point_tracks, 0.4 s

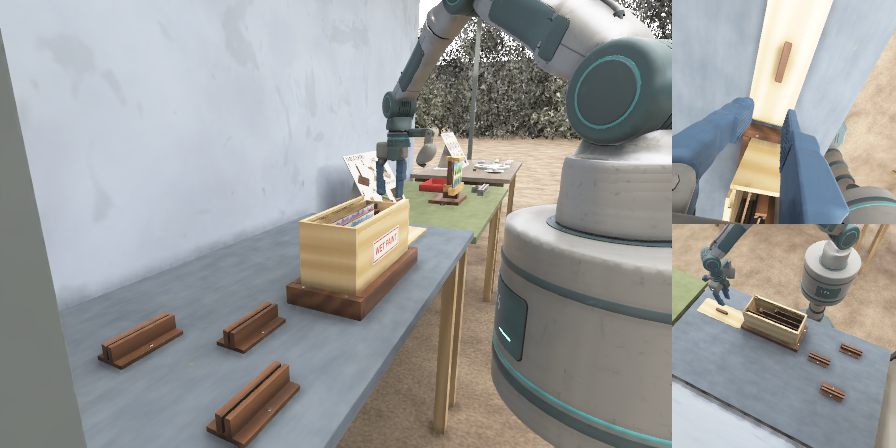R 179 -90 1154, 1 97 24, 88 10 -46, 38. Base. Camera 370, -1 -97 -25
0: (396.9, 151.0, 1.125)
1: (386.6, 191.8, 1.167)
2: (405.4, 193.1, 1.141)
base: (0.000, 0.000, 0.000)

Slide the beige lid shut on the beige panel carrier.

0: (400.3, 169.1, 1.194)
1: (390.3, 206.9, 1.238)
2: (408.1, 208.6, 1.212)
